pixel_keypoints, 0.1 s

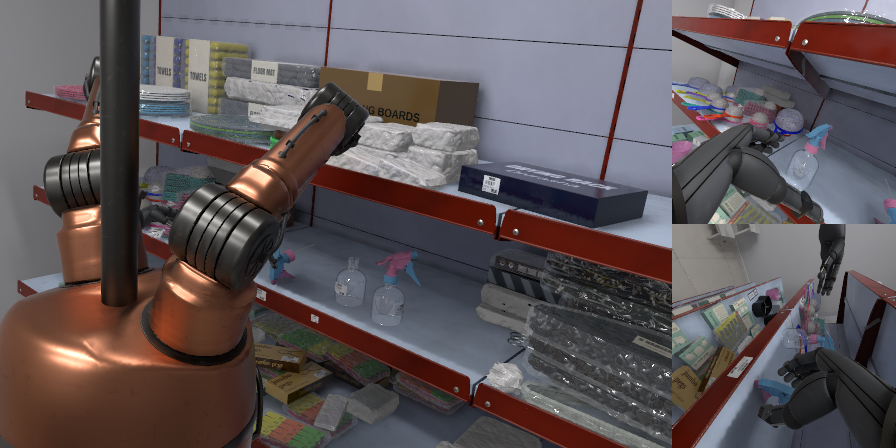R -162 87 1435, 30 74 61, -67 -29 68, 42, tips 12 13 105, 18 67 105, 3 68 105, -10 69 102. L -385 -5 1510, 87 30 40, 28 37 -89, 81, tips 13 10 103, 18 -89 104, 3 -90 105, -11 -90 102. Camera 1720, 10 -96 -27

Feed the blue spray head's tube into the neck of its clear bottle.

R400506516435556524416543524t500497500i500501500m500500500r500500500 L296494511342532501344512504m500500500
